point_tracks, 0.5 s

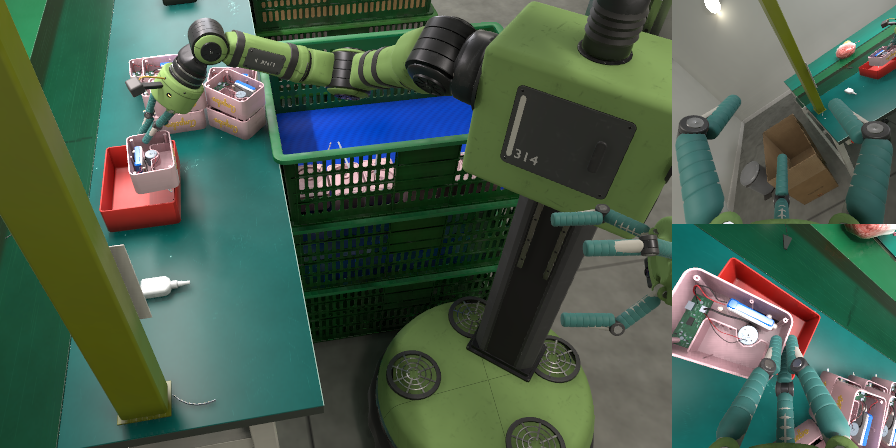R -365 -173 1171, -61 65 45, -78 -59 -20, 7. L 215 36 569, -100 2 8, 4 -70 71, 102. Camera 867, 0 -68 -73
0: (176.8, 87.0, 1.117)
1: (152.0, 137.9, 1.174)
2: (140.4, 129.4, 1.168)
10: (696.6, 259.6, 0.560)
11: (549.8, 216.6, 0.613)
12: (579.4, 314.0, 0.526)

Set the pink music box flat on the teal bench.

0: (227.7, 112.4, 1.102)
1: (202.6, 168.2, 1.146)
2: (192.7, 163.4, 1.138)
10: (697.2, 259.6, 0.560)
11: (550.3, 216.5, 0.613)
12: (579.9, 313.9, 0.526)
